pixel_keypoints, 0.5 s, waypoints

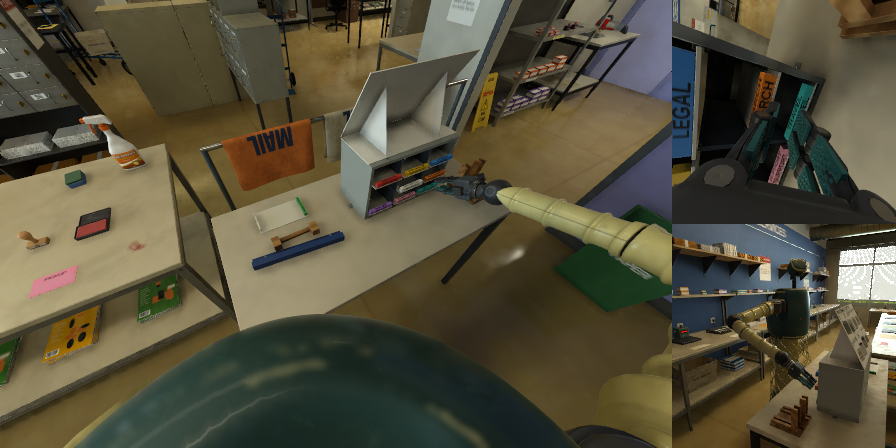R 451 -169 975, -41 -27 87, 25 89 39, 24. Base. Head 8 51. Camera 767, 0 -62 -78

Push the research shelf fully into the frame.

R626428494601417495602432495 B500500499 E501500
